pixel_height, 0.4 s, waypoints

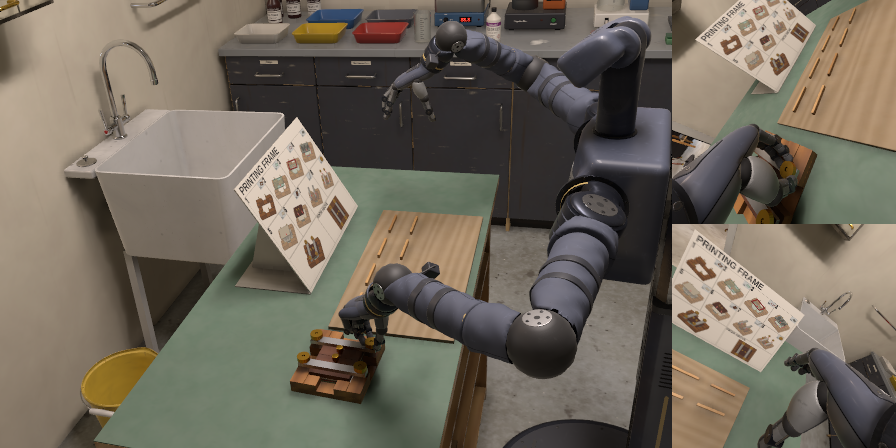R 126 674 1695, 0 100 0, -93 0 37, 96, tips 15 -12 123, 21 106 124, 4 106 125, -13 107 122, -28 104 102. L -7 910 1123, 0 100 0, 58 0 -81, 17, tips 16 -30 124, 24 -62 125, 6 -62 125, -11 -42 56, -22 -42 51. Base. Camera 966, -4 50 87, 100 8 0

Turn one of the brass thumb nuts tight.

R408115293 L370340057500576500486t499486496i499507498m500508496r500500500l501501501 B500500500
